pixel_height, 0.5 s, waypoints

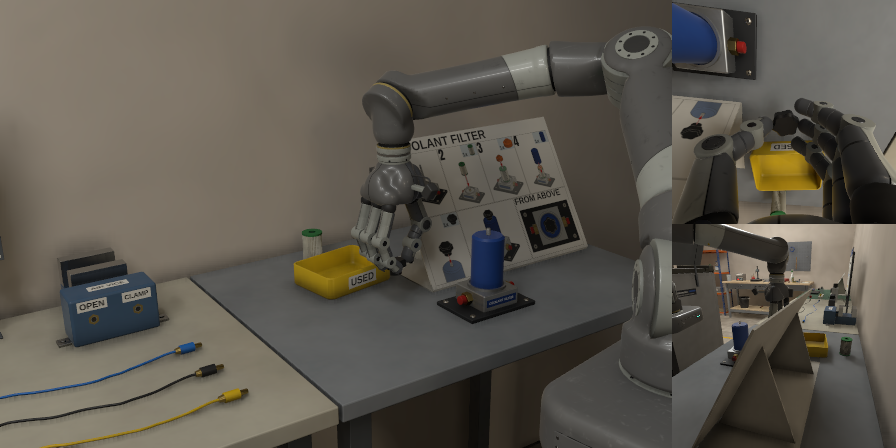R 94 509 1349, 1 100 0, -83 1 -56, 34, tips 0 -28 176, 30 22 177, 0 30 179, -30 22 177. Camera 607, -1 31 95, 100 3 0

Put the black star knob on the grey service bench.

R393286034502528501485t500506498i500499500m500493498r500499500
